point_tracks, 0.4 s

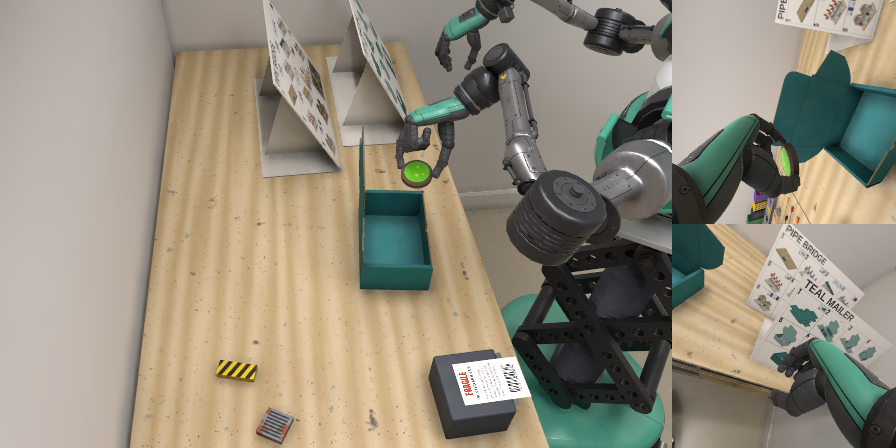R 289 -376 1441, 9 68 72, -99 -1 14, 28, tips 15 25 124, 21 68 125, 4 68 125, -13 69 122, -28 71 110. L 146 -104 1089, -20 94 29, 94 27 -23, 33, tips 14 -13 124, 15 -76 126, 6 -45 63, -10 -43 55, -22 -42 51. Base. Camera 1001, 2 -68 -73
0: (460.0, 16.7, 1.354)
1: (467.6, 63.6, 1.437)
2: (447.1, 64.1, 1.444)
3: (0.015, 0.025, 0.124)
4: (0.021, 0.068, 0.125)
5: (0.004, 0.068, 0.125)
6: (-0.013, 0.069, 0.122)
7: (-0.028, 0.071, 0.110)
10: (433.2, 98.0, 1.054)
11: (431.1, 168.6, 1.083)
12: (402.4, 161.3, 1.095)
13: (0.014, -0.013, 0.124)
14: (0.015, -0.076, 0.126)
15: (0.006, -0.045, 0.063)
16: (-0.010, -0.043, 0.055)
17: (-0.022, -0.042, 0.051)
base: (0.000, 0.000, 0.000)

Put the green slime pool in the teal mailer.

0: (460.1, 16.6, 1.354)
1: (467.8, 63.5, 1.437)
2: (447.1, 64.1, 1.444)
3: (0.015, 0.026, 0.124)
7: (-0.027, 0.071, 0.110)
10: (428.0, 146.3, 1.125)
11: (422.4, 210.1, 1.157)
12: (403.2, 204.8, 1.166)
13: (0.015, -0.028, 0.122)
14: (0.016, -0.061, 0.123)
17: (-0.021, -0.041, 0.051)
